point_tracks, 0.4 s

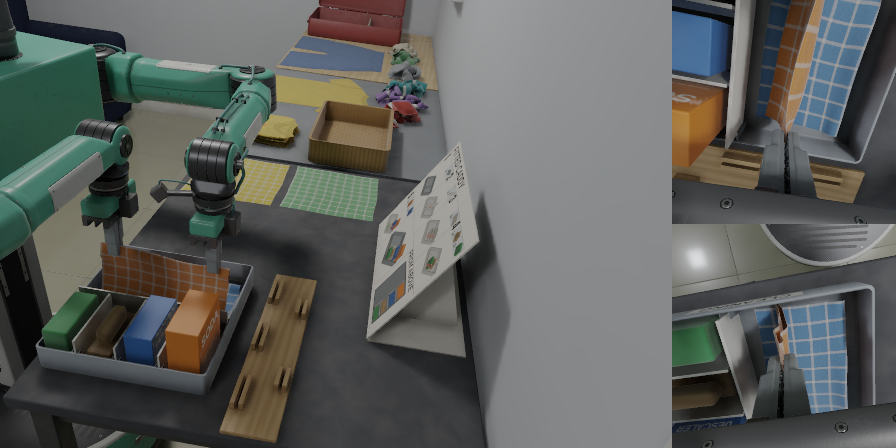R -412 44 976, -11 87 49, 12 -48 87, 2. L -225 75 962, -11 86 50, 12 -48 87, 2. Base. Camera 1523, 11 -84 -53
0: (107.9, 188.6, 0.918)
1: (111.7, 249.3, 0.967)
2: (117.4, 243.3, 0.986)
10: (212.5, 206.8, 0.903)
11: (214.8, 260.7, 0.972)
12: (210.9, 267.2, 0.953)
base: (0.000, 0.000, 0.000)

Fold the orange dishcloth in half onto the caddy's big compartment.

0: (99.2, 185.9, 0.886)
1: (105.2, 247.4, 0.940)
2: (110.7, 241.4, 0.957)
10: (207.1, 204.9, 0.872)
11: (210.8, 259.0, 0.945)
12: (206.5, 266.5, 0.925)
